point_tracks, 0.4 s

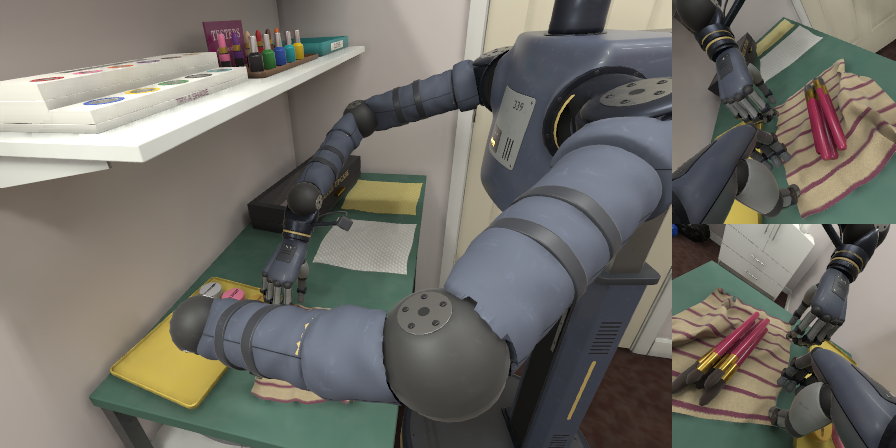R -87 169 759, 6 86 50, -43 47 -77, 27, tips 15 26 125, 21 68 125, 4 68 125, -13 69 122, -28 71 109. L -128 243 637, 6 86 50, -17 50 -85, 32, tips 15 -23 124, 21 -70 125, 4 -70 125, -13 -71 122, -28 -73 110. Base. Camera 1021, -6 -86 -50
0: (287.2, 256.5, 0.699)
1: (299.9, 295.7, 0.778)
2: (288.3, 310.1, 0.741)
3: (0.015, 0.026, 0.125)
4: (0.021, 0.068, 0.125)
5: (0.004, 0.068, 0.125)
6: (-0.013, 0.069, 0.122)
7: (-0.028, 0.071, 0.109)
10: (251.5, 309.2, 0.577)
11: (258.3, 371.7, 0.615)
12: (268.1, 347.5, 0.659)
13: (0.015, -0.023, 0.124)
14: (0.021, -0.070, 0.125)
15: (0.004, -0.070, 0.125)
16: (-0.013, -0.071, 0.122)
17: (-0.028, -0.073, 0.110)
base: (0.000, 0.000, 0.000)

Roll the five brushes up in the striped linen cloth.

0: (287.4, 264.3, 0.710)
1: (299.6, 302.8, 0.787)
2: (288.0, 317.1, 0.750)
10: (252.2, 317.8, 0.588)
11: (258.4, 378.3, 0.627)
12: (268.1, 354.1, 0.670)
17: (-0.028, -0.073, 0.109)
